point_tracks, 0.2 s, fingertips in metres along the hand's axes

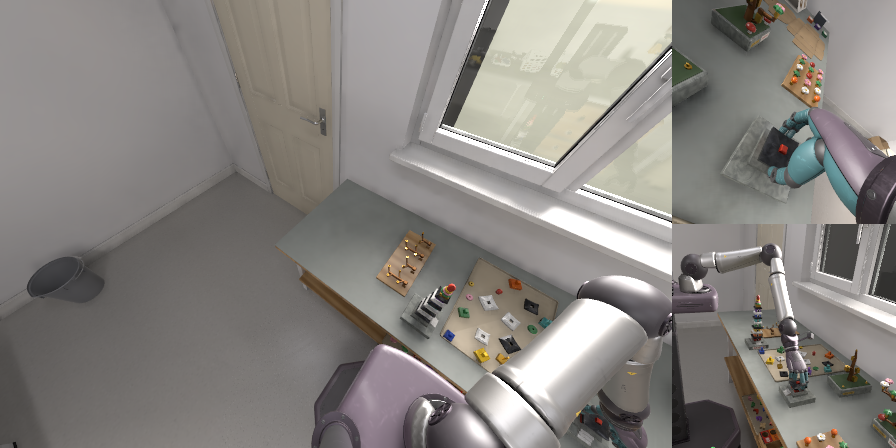R 760 570 649, 1 58 81, 78 50 -37, 55, tips 15 12 124, 23 81 126, 7 82 125, -10 43 56, -22 41 51. Base. Camera 933, 0 -60 -80
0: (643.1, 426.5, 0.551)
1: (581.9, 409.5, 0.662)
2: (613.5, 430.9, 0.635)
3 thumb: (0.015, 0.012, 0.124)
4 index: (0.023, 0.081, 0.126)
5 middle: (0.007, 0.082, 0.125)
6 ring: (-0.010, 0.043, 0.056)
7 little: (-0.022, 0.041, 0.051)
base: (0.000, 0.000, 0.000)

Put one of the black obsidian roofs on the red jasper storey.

0: (641.6, 426.1, 0.553)
1: (583.9, 411.2, 0.662)
2: (609.1, 428.4, 0.640)
3 thumb: (0.016, 0.025, 0.123)
4 index: (0.023, 0.073, 0.124)
5 middle: (0.007, 0.076, 0.124)
6 ring: (-0.011, 0.043, 0.056)
7 little: (-0.021, 0.041, 0.052)
